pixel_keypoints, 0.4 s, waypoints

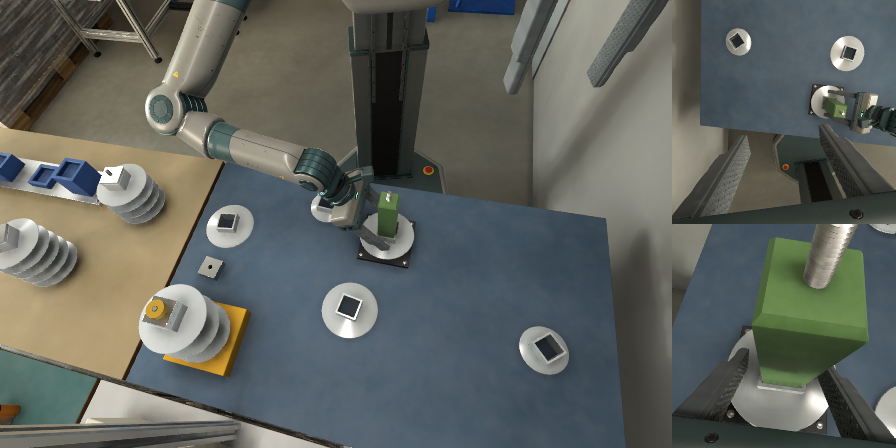R 123 14 898, 64 47 61, -24 87 -43, 80. L 242 -164 405, 10 46 88, -100 6 8, 80. Camera 875, -10 -46 -88

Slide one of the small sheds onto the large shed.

R516468498549479498541532498 L779130527670298518766285518
